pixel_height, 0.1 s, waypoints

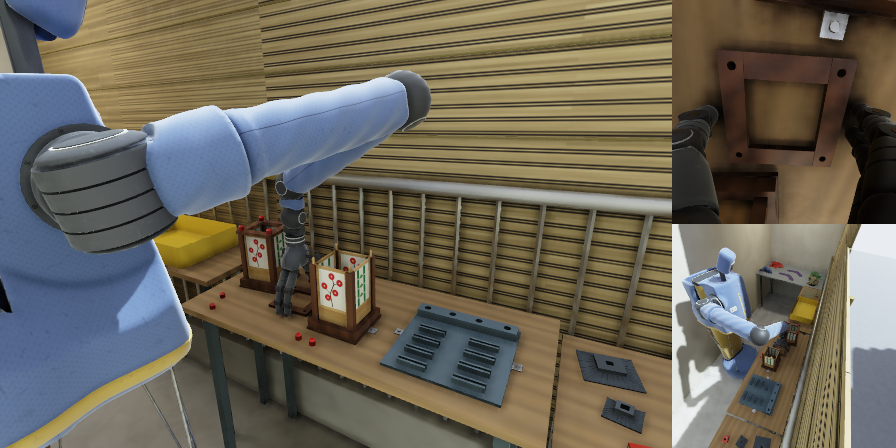R -139 583 1065, 0 100 0, -48 0 -88, 152, tips 0 -89 177, 15 87 178, -15 87 178. Base. Camera 595, -1 31 95, 100 4 0

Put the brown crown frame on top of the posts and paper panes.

R299295012500501500496t500504500i500496500m500495501 B500501500
